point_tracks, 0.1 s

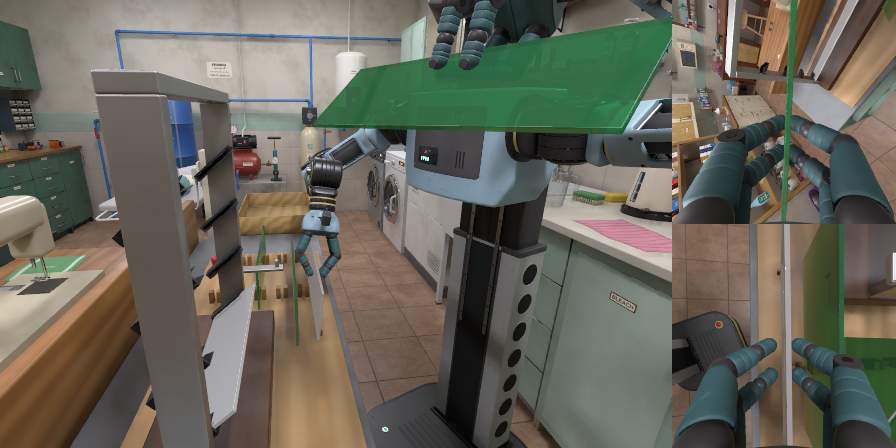R -45 103 798, -10 99 -5, -98 -11 -18, 14, tips 19 -15 131, 19 15 131, -19 15 131, -19 -15 131. L 111 -148 325, -70 70 -13, 50 61 62, 0, tips 18 11 129, 19 -3 129, -19 -4 129, -19 9 130. Base. Camera 431, 0 -95 -31
0: (320.4, 216.0, 0.804)
1: (322.6, 269.6, 0.801)
2: (307.6, 268.4, 0.795)
3: (0.019, -0.015, 0.131)
4: (0.019, 0.015, 0.131)
5: (-0.019, 0.015, 0.131)
6: (-0.019, -0.015, 0.131)
10: (538.9, -19.5, 0.340)
11: (459.9, 71.2, 0.331)
12: (453.5, 51.8, 0.319)
13: (0.018, 0.011, 0.129)
14: (0.019, -0.003, 0.129)
15: (-0.019, -0.004, 0.129)
16: (-0.019, 0.009, 0.130)
base: (0.000, 0.000, 0.000)

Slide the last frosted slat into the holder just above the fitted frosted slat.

0: (321.1, 216.8, 0.806)
1: (323.3, 270.3, 0.802)
2: (308.3, 269.0, 0.796)
5: (-0.019, 0.016, 0.131)
10: (539.4, -20.1, 0.340)
11: (460.4, 70.3, 0.331)
12: (454.0, 50.5, 0.318)
13: (0.019, -0.016, 0.114)
14: (0.019, 0.036, 0.092)
15: (-0.019, 0.037, 0.085)
16: (-0.019, -0.035, 0.087)
